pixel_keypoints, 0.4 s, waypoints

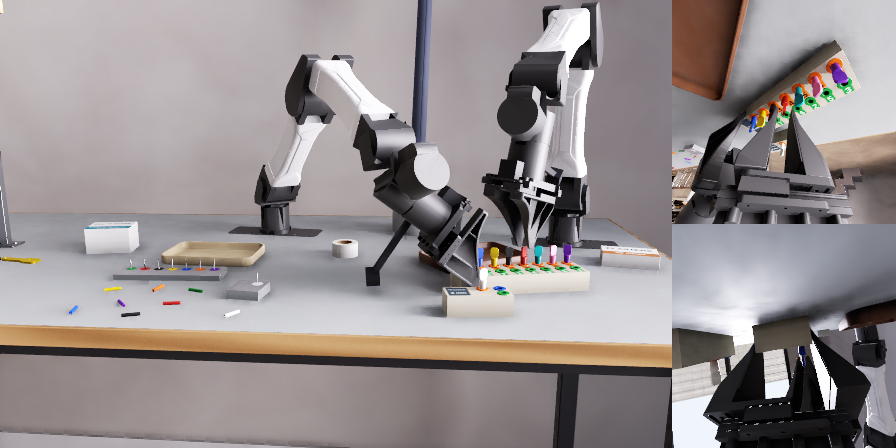R 199 80 953, 80 56 22, -12 -21 97, 60. L 299 26 976, -18 98 3, 68 15 -72, 16. Camera 306, -1 -98 -21

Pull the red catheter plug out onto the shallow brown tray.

R568511500635587505621567495 L702421503697536502676530502
